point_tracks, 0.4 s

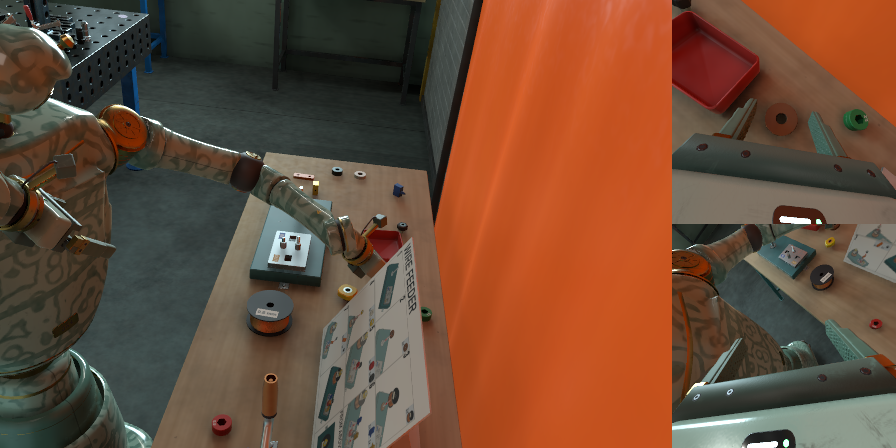R -388 5 899, 22 21 95, 76 57 -30, 110. L 126 123 1411, 57 47 67, 44 52 -74, 73. Base. Camera 886, 9 -84 -54
0: (23.0, 208.2, 0.785)
1: (53.5, 202.4, 0.919)
2: (107.5, 251.7, 0.880)
10: (360.8, 252.6, 1.330)
11: (398.0, 286.2, 1.377)
12: (378.3, 263.7, 1.445)
base: (0.000, 0.000, 0.000)

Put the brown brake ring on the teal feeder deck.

0: (22.8, 208.2, 0.785)
1: (53.3, 202.3, 0.919)
2: (107.4, 251.6, 0.880)
10: (360.6, 258.6, 1.340)
11: (397.6, 291.9, 1.386)
12: (378.2, 269.3, 1.455)
